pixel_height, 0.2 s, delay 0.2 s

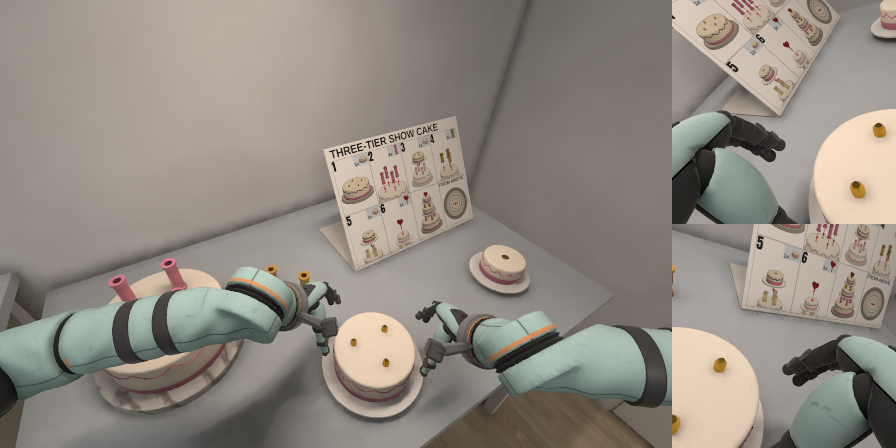R 143 463 272, -34 94 6, 17 0 98, 81, tips 13 -9 104, 18 87 105, 3 87 105. L -11 455 301, 33 94 -5, -15 0 -99, 81, tips 12 9 104, 18 -87 105, 4 -88 105. Base. Head 0 25. Camera 565, 0 63 78, 100 0 0

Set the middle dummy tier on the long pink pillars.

R423340102500500500500i500499500m500500500 L330325100501502499500t500500500i500500500m500500500 B500500500
